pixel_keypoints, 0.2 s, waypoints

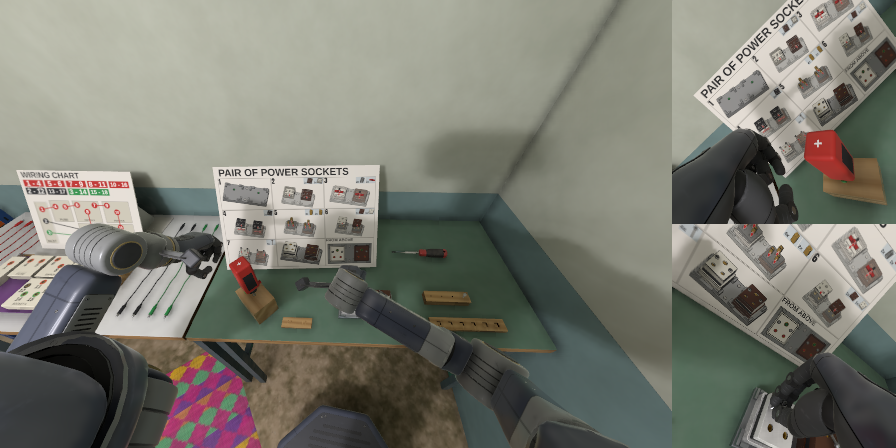R 29 203 667, 4 73 68, 13 -68 72, 0, tips 15 41 124, 24 52 125, 7 54 125, -10 40 64, -21 39 58. L -308 108 561, 0 71 70, -17 69 -70, 4, tips 17 -33 107, 18 -61 108, 6 -43 74, -10 -40 66, -21 -39 60. Base. Camera 692, 0 -71 -70

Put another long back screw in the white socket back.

R508566510t500502500i500500500m500499500r500500500l500500500 L355514500373570495381555505t500500500i500500500m500499500r500500500l500500499
